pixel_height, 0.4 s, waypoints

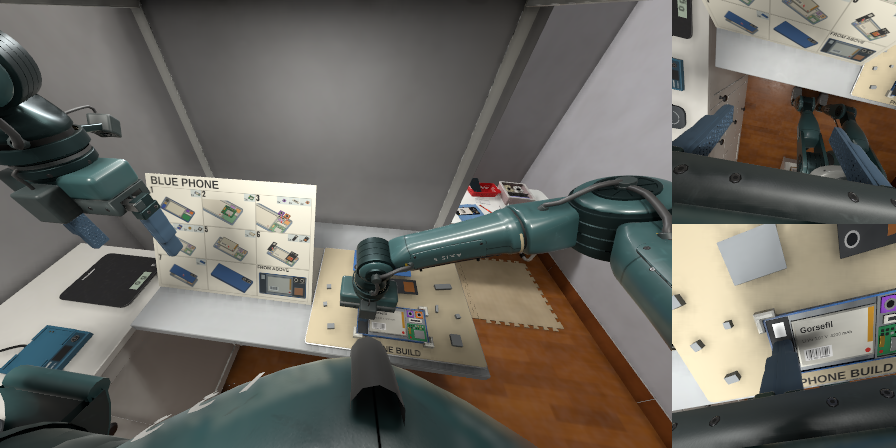R 65 512 239, -1 100 0, 99 1 -13, 0. L -289 236 216, 1 100 1, 99 0 -12, 110. Base. Camera 542, 0 68 73, 100 0 0

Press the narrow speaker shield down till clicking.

R363315027500500500501 L133241306500500500500 B500500500
